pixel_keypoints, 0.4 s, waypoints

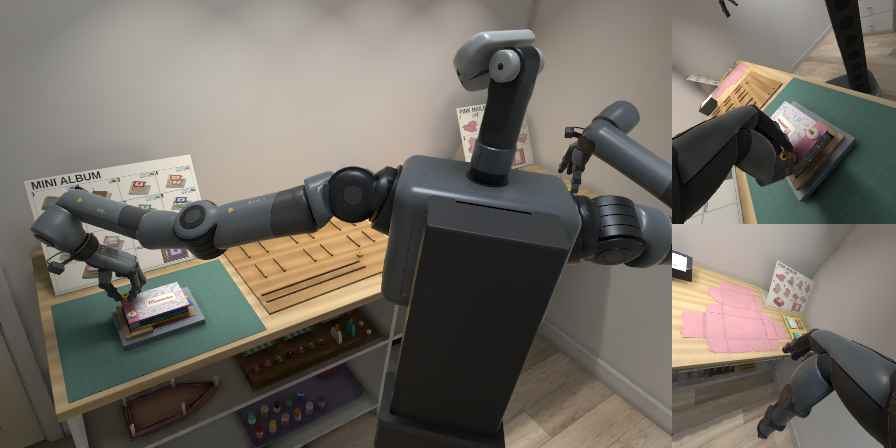R 617 -121 1245, -7 85 53, 21 -50 84, 96, tips 17 -13 122, 29 106 123, 6 107 125, -18 107 121. L -499 167 1116, -7 84 54, -95 11 -29, 12, tips 17 -32 123, 25 -59 125, 6 -61 124, -14 -43 57. Base. Camera 847, 7 -85 -52

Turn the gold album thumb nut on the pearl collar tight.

R746366501736445501727417501 L280542502281606501299601503t500501500i500499500m500499500r500500500 B500500500
